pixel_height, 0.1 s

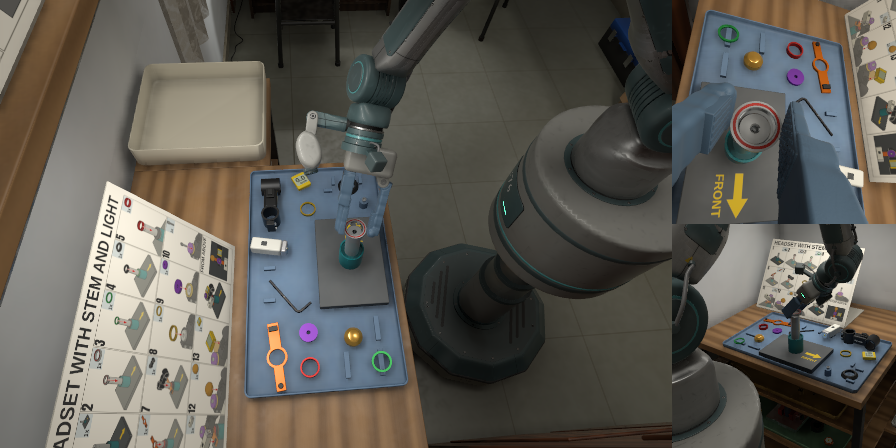R 37 634 342, -17 69 -70, -99 -11 13, 39. Camera 801, 3 88 48, 100 -3 0

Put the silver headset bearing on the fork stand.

R344226165499499500488
